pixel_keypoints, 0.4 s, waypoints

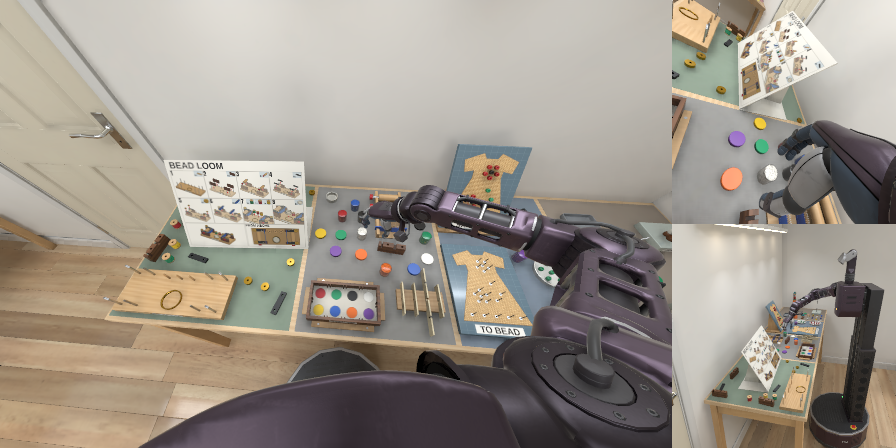R 114 15 649, 0 58 82, -75 -55 38, 48, tips 13 8 105, 20 68 106, 5 70 105, -9 34 55, -18 33 50. Base. Head -8 55. Camera 702, 0 -57 -82

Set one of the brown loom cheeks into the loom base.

R554471543551520537542500538t500508500i500494500m500491500r500500500l500500500 B500500500 E499500
